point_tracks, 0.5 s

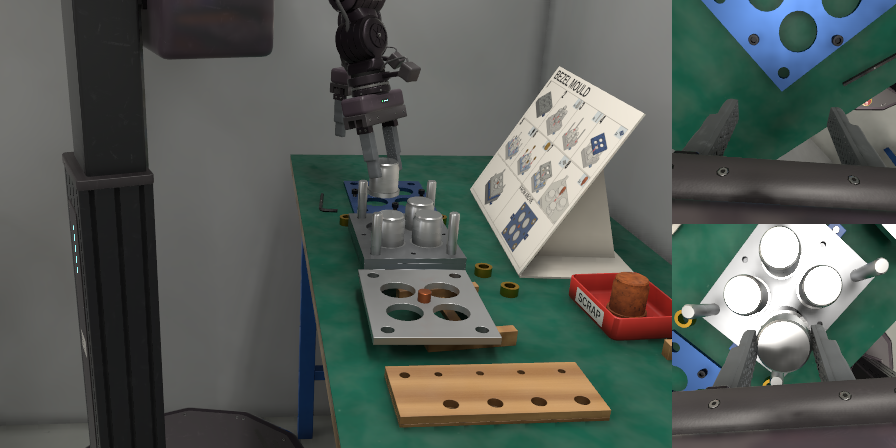R 81 -93 1233, 19 97 17, -63 25 -73, 47. L 37 -197 1519, -4 93 36, -63 26 -73, 80. Base. Camera 488, 4 -93 -36
0: (370.7, 93.5, 1.212)
1: (395.6, 162.2, 1.257)
2: (371.9, 170.3, 1.208)
10: (356.3, 66.1, 1.476)
11: (337.9, 129.8, 1.482)
12: (368.1, 121.8, 1.556)
base: (0.000, 0.000, 0.000)

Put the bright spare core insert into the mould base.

0: (371.8, 102.2, 1.217)
1: (393.8, 171.4, 1.256)
2: (376.1, 177.6, 1.219)
10: (356.4, 66.1, 1.476)
11: (338.0, 129.9, 1.482)
12: (368.1, 121.9, 1.556)
base: (0.000, 0.000, 0.001)
